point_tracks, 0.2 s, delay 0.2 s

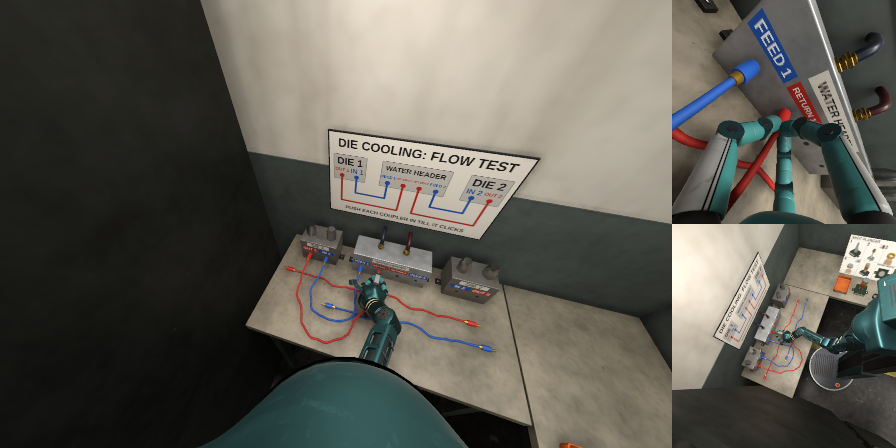R 165 213 889, 32 -41 86, 87 -23 -43, 3, tips 0 -13 151, 3 1 146, -12 7 152. Base. Camera 852, 0 -68 -73
0: (371.0, 297.7, 0.786)
1: (373.7, 277.0, 0.894)
2: (379.3, 276.3, 0.884)
3: (0.000, -0.013, 0.151)
4: (0.003, 0.001, 0.146)
5: (-0.012, 0.007, 0.152)
base: (0.000, 0.000, 0.000)

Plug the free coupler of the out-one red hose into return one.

0: (368.2, 300.2, 0.756)
1: (368.6, 279.3, 0.870)
2: (381.2, 277.9, 0.847)
3: (0.000, -0.024, 0.153)
4: (0.020, 0.012, 0.152)
5: (-0.021, 0.012, 0.153)
